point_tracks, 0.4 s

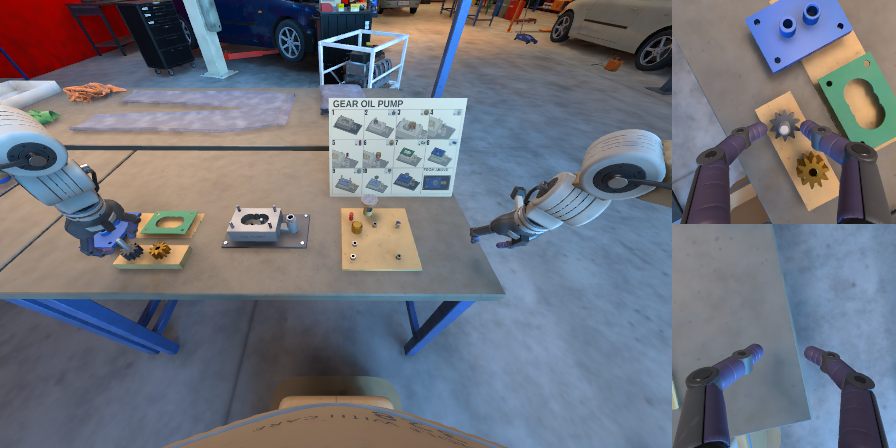R 392 47 575, 9 37 93, 97 19 -17, 44, tips 0 -31 146, 0 30 147. L -528 44 549, -33 49 80, 44 -67 60, 34, tips 0 25 146, 0 -26 146. Base. Head 0 48. Camera 517, 0 -67 -75
0: (519.1, 224.4, 0.464)
1: (474.4, 238.9, 0.580)
2: (501.3, 243.8, 0.569)
3: (0.000, -0.031, 0.146)
4: (0.000, 0.030, 0.147)
10: (93.3, 215.6, 0.452)
11: (130.3, 233.3, 0.565)
12: (107.7, 249.3, 0.533)
13: (0.000, 0.025, 0.146)
14: (0.000, -0.026, 0.146)
base: (0.000, 0.000, 0.000)
head: (0.002, 0.839)

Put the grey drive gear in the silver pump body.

0: (519.1, 224.3, 0.463)
1: (474.3, 238.9, 0.580)
2: (501.3, 243.8, 0.569)
3: (0.000, -0.031, 0.145)
10: (93.4, 215.6, 0.453)
11: (128.2, 234.9, 0.562)
12: (110.2, 247.6, 0.536)
13: (0.000, 0.019, 0.146)
14: (0.000, -0.020, 0.146)
